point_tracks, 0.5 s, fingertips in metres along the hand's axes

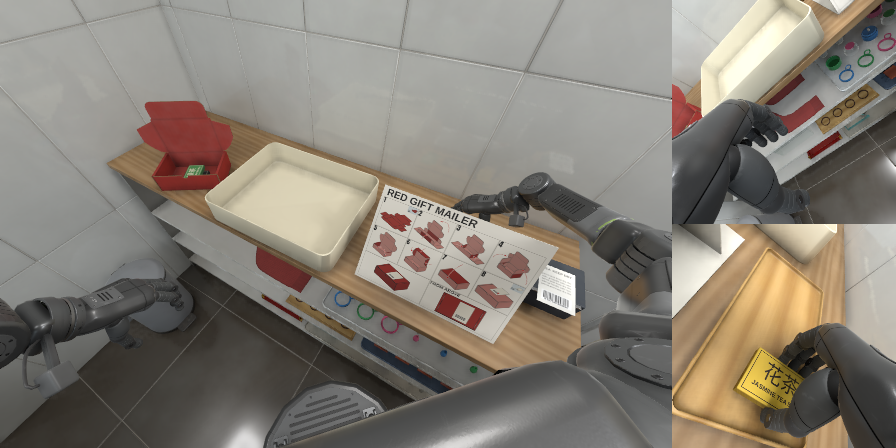R 393 10 809, 0 64 77, -82 -45 37, 50, tips 16 12 124, 21 77 125, 4 77 125, -13 76 122, -27 74 109. L -334 184 492, -2 63 78, -54 65 -54, 68, tips 15 -5 125, 21 -88 126, 4 -88 126, -13 -88 122, -28 -91 109. Base. Head -15 50. Camera 1449, 0 -64 -77
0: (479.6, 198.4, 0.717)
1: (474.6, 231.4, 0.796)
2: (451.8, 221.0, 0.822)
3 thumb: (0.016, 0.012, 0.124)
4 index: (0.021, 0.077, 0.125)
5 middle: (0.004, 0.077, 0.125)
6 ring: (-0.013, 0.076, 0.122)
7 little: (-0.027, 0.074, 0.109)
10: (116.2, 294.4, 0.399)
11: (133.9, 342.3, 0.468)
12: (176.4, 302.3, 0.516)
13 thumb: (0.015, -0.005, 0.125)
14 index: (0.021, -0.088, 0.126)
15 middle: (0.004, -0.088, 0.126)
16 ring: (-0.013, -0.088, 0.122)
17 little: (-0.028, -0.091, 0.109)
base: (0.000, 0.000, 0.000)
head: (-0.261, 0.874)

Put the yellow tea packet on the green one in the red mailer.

0: (490.5, 182.8, 0.669)
1: (480.5, 217.6, 0.754)
2: (461.5, 209.0, 0.773)
3 thumb: (0.016, 0.026, 0.123)
4 index: (0.021, 0.070, 0.124)
5 middle: (0.004, 0.073, 0.124)
6 ring: (-0.012, 0.073, 0.122)
10: (116.3, 294.4, 0.399)
11: (134.1, 342.1, 0.468)
12: (176.4, 302.2, 0.516)
13 thumb: (0.015, -0.006, 0.125)
14 index: (0.021, -0.088, 0.125)
16 ring: (-0.013, -0.089, 0.122)
